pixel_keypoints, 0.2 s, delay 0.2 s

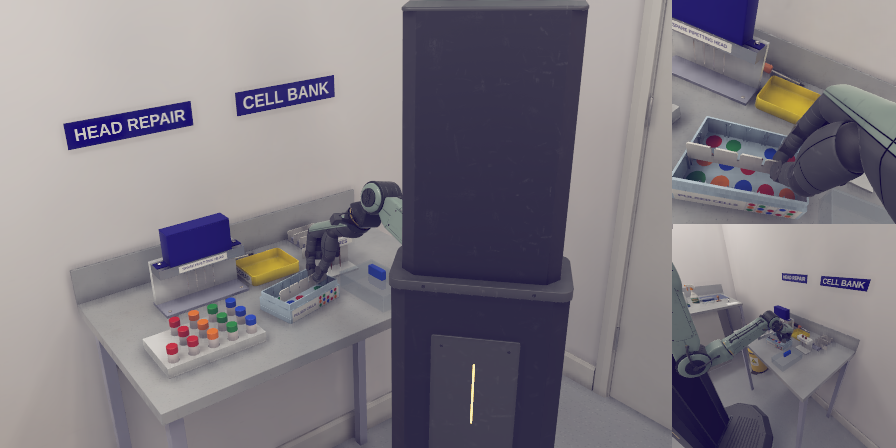R -47 114 1633, -25 93 26, -57 -36 74, 0, tips 20 49 148, 23 65 150, 8 54 76, -13 52 68. Base. Camera 821, -4 -92 -40

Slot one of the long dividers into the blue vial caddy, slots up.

R493511505482585505477580505t503510497i501489496m500500500r500500500 B500500500
